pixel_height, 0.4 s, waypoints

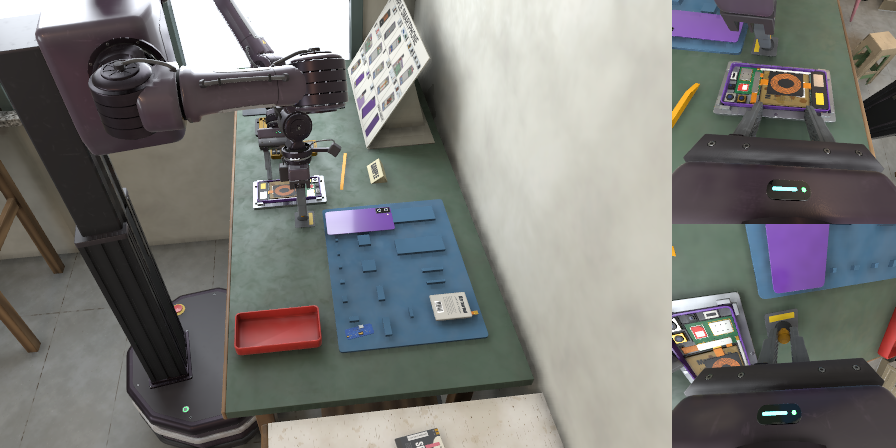R -104 913 928, 3 94 -33, 9 -33 -94, 16. L -158 924 1063, 8 63 -78, -99 0 -10, 60. Base. Camera 947, -2 72 69, 100 2 0

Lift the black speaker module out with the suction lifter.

R301203050499500499484 L283174023500500500501 B500500500
